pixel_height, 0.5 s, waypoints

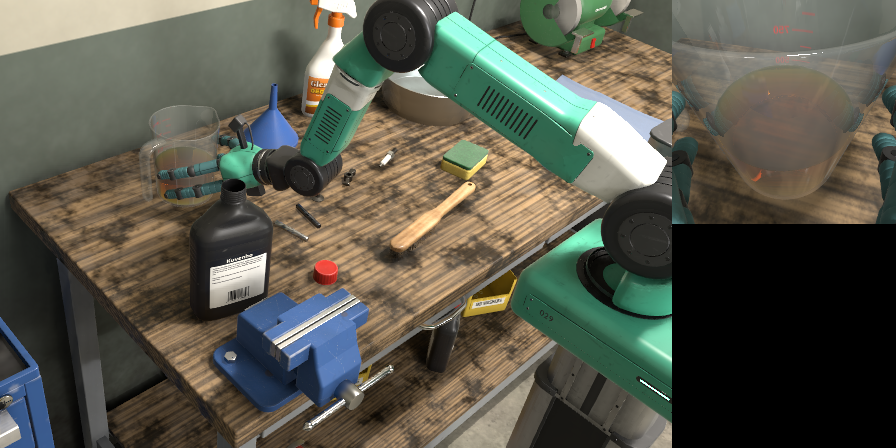R -163 738 1093, -81 38 45, 49 0 87, 126, tips 18 -74 147, 18 74 147, -18 74 147, -18 -74 147. Camera 804, 7 61 79, 99 -12 0

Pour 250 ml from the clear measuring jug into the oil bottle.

R187161068t500505500i500495500m500495500r500505500
